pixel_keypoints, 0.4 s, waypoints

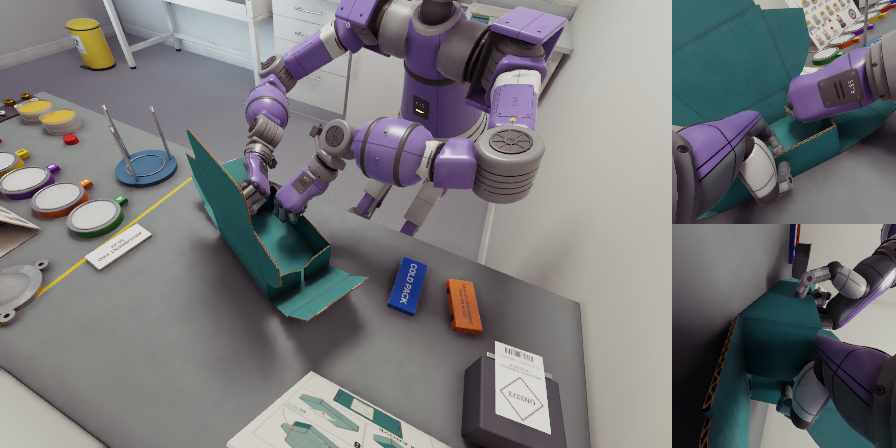R -235 -26 711, -67 73 -12, 65 50 -57, 0, tips 16 37 106, 19 51 108, 6 45 63, -10 43 56. L -106 -18 731, -17 57 81, 76 -45 47, 0, tips 18 -35 106, 19 -49 108, 6 -48 68, -10 -42 56. Base. Camera 1378, 8 -67 -74

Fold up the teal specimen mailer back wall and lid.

R436431514396480503400486504t506522484i505482483m500500501r500500500 L460430502461480503451487498t500501500i500499500m500500500r500500500 B500500500
